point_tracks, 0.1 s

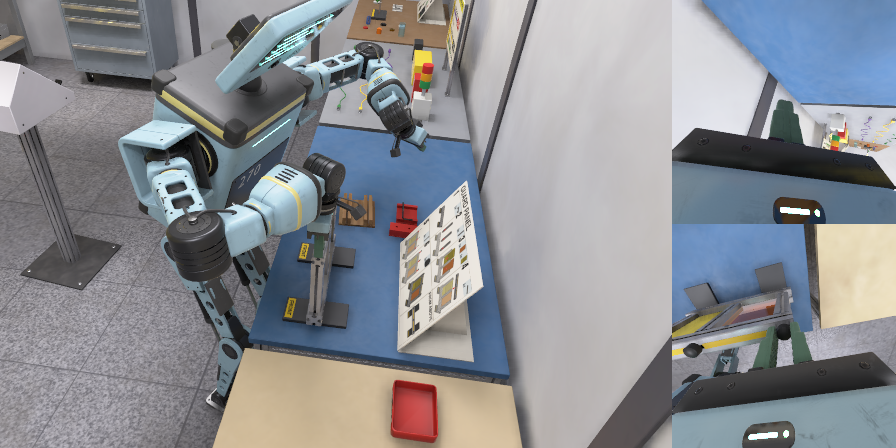R -39 58 1179, -6 78 62, -11 61 -78, 19. L 277 -248 1634, 52 32 79, -67 -42 61, 0. Base. Camera 1043, 6 -78 -63
0: (320.7, 206.4, 1.104)
1: (319.5, 242.4, 1.194)
2: (317.3, 253.2, 1.163)
10: (405.5, 128.8, 1.538)
11: (418.3, 145.1, 1.640)
12: (423.1, 147.1, 1.628)
base: (0.000, 0.000, 0.000)

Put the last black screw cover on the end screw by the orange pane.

0: (320.7, 206.5, 1.104)
1: (319.9, 240.3, 1.200)
2: (316.8, 255.4, 1.158)
10: (405.5, 128.9, 1.539)
11: (418.2, 145.2, 1.640)
12: (423.0, 147.2, 1.628)
